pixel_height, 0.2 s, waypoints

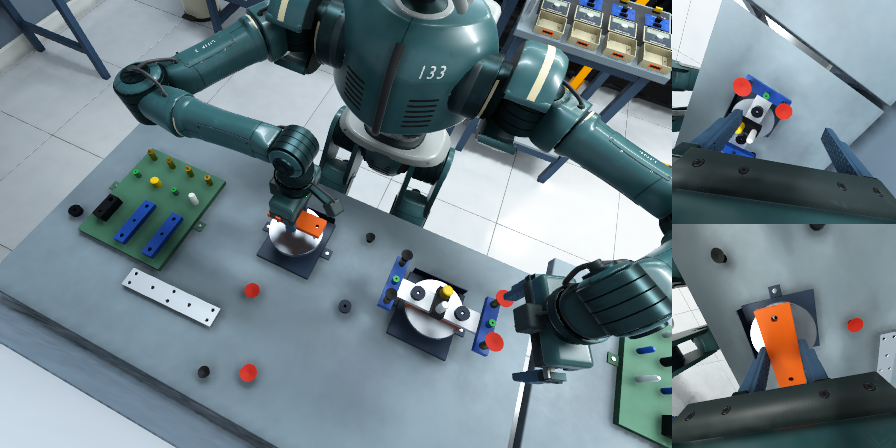R -44 631 340, -2 100 0, -42 -1 -91, 39. L 310 541 97, 1 100 1, -11 1 -99, 110. Base. Camera 757, 5 89 46, 100 -6 0

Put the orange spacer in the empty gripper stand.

R295216121500500500489 B500500500
